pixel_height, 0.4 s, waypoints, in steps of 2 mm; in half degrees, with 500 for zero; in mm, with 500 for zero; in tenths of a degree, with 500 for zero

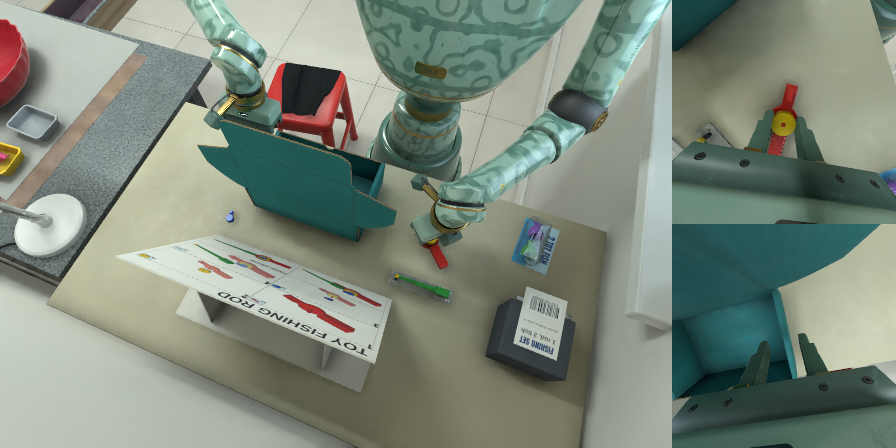R -194 663 473, -6 98 -17, -93 1 37, 40. L 174 774 310, -6 99 11, 92 1 39, 30. Base. Camera 1581, -4 92 40, 100 4 0

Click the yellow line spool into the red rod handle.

R257145460 L428235399500500500470
